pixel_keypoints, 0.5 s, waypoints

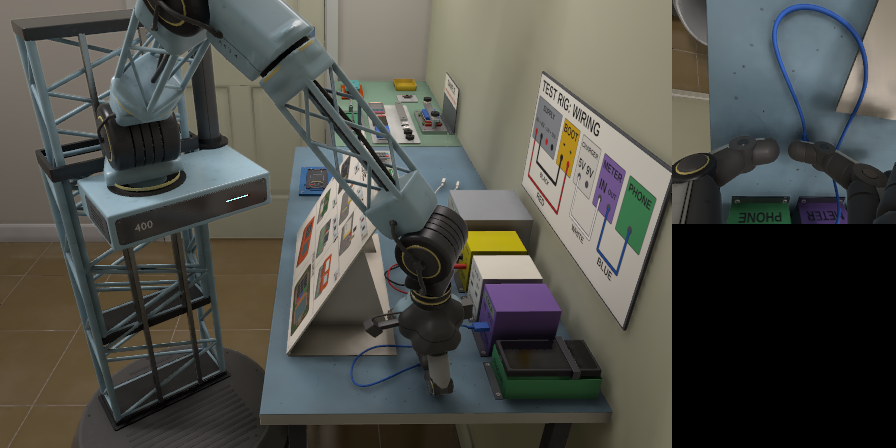R 154 246 941, 8 79 61, -16 -59 79, 8, tips 0 -17 158, 30 125 157, 0 14 161, -30 124 157. Base. Camera 683, 1 -87 -49

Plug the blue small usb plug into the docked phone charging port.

R591637508592723505588700509t500499501i500501500m500501500r500500500 B500500500
